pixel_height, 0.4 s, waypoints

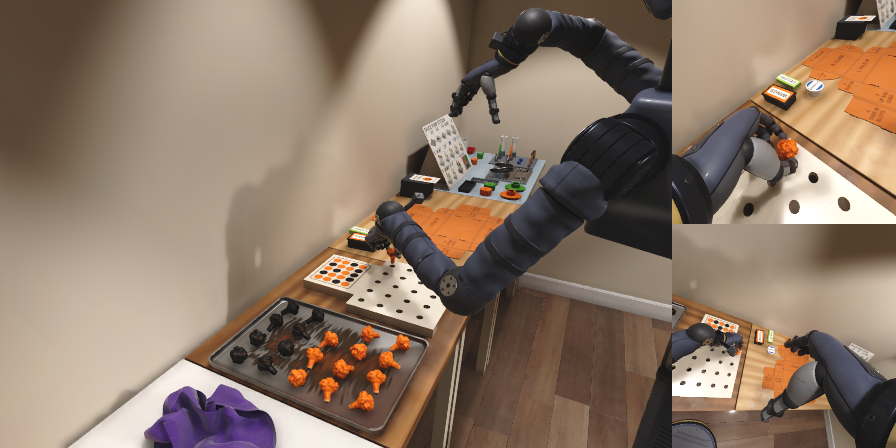R 330 197 1119, 0 100 0, -66 0 75, 96, tips 15 -12 123, 21 106 124, 4 106 125, -13 107 122, -28 104 102. L 166 597 1192, 37 90 23, 51 0 -86, 20, tips 16 -23 124, 15 -72 125, 6 -45 66, -10 -42 58, -22 -41 53. Base. Camera 673, 0 40 92, 100 -1 0

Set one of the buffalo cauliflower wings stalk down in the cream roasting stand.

R473115475 L392252072500500500485t500497499i501504499m500501501r500500500l501501501 B500500500
